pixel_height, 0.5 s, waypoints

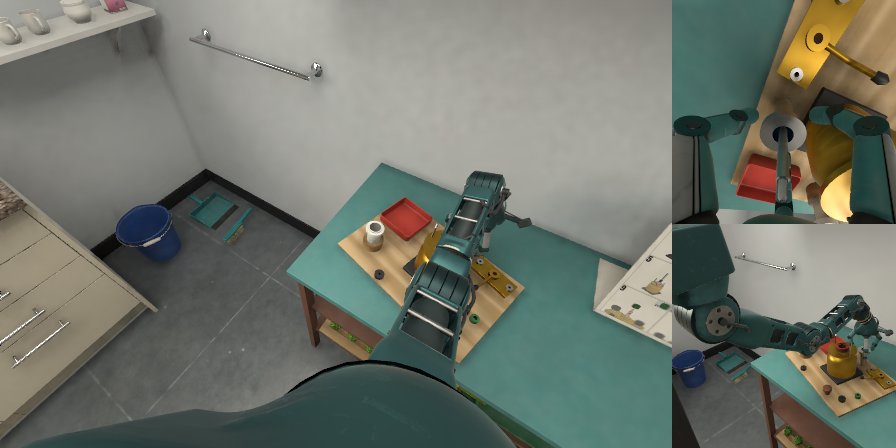R 366 658 469, 0 100 0, -84 0 -54, 66, tips 0 -41 148, 36 21 148, -36 21 149. Base. Camera 738, 0 78 62, 100 0 0

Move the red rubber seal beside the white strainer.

R475218182500500500491t500505496i496497499m503498499 B500500500
